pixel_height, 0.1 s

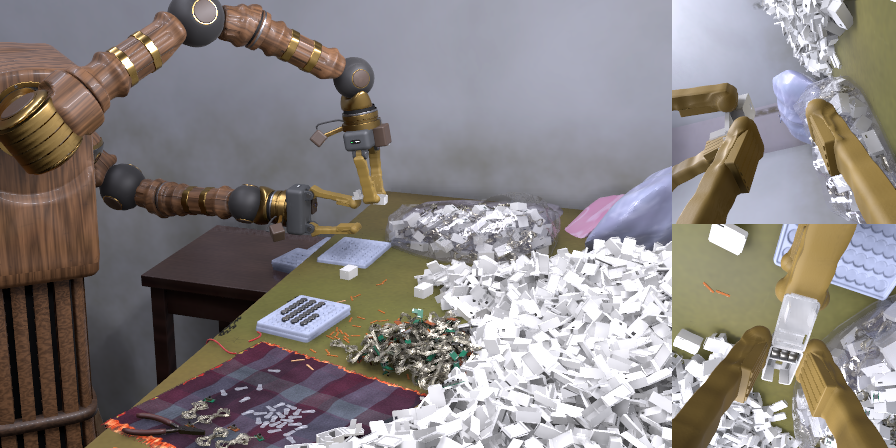R 60 577 1920, 16 98 -7, 35 1 94, 19. L 20 623 1936, 93 0 -36, 0 100 0, 31. Camera 714, 0 31 95, 100 1 0

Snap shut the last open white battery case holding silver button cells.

R373192138500500500494 L351206108500500500504
